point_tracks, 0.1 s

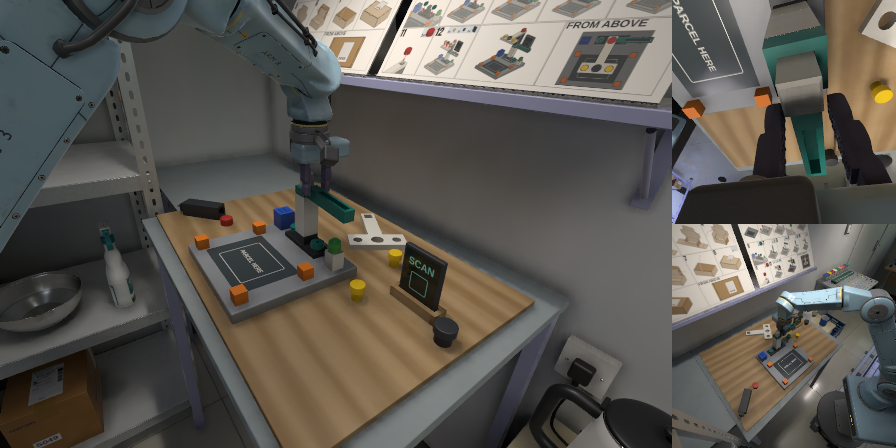R -50 -66 619, -4 90 44, 80 -23 55, 31. Camera 392, 5 -89 -44
0: (308.5, 120.6, 0.566)
1: (296.0, 189.8, 0.605)
2: (319.3, 185.0, 0.633)

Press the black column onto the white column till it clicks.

0: (308.5, 106.7, 0.557)
1: (295.9, 177.9, 0.596)
2: (319.6, 173.6, 0.624)
